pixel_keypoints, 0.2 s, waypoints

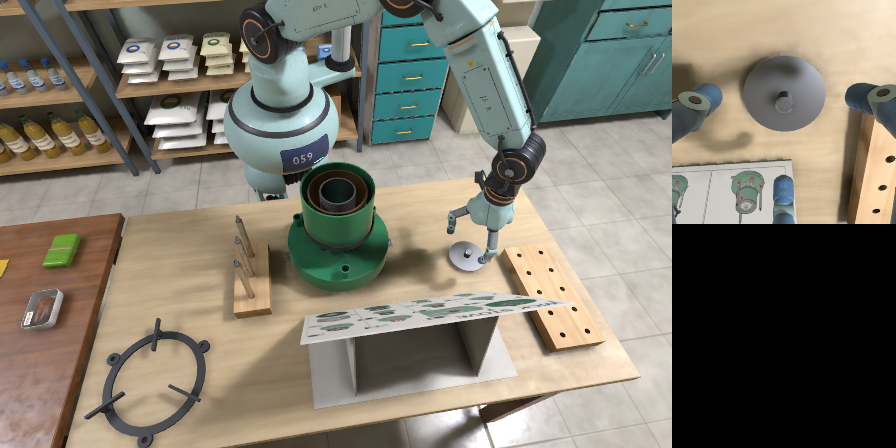R 329 33 826, 1 60 80, 89 35 -28, 97, tips 0 -57 147, 49 28 147, -49 28 147. Base. Camera 766, -1 -61 -80

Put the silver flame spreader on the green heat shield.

R651483524615519518654540525t500512500i490495500m510495500
